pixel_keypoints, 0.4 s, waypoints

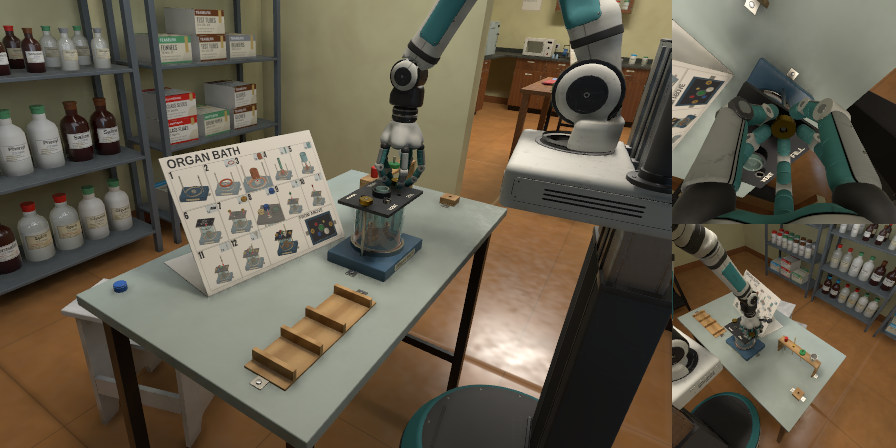R 154 -111 1119, -4 90 43, 63 36 -69, 33, tips 0 -25 147, 24 -8 147, 14 20 147, -15 20 146, -23 -8 147. Base. Camera 552, 5 -90 -43

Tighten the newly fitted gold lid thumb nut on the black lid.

R565362500556430493565435508t500507500i494502499m496495500r504495500l506502499 B500500500
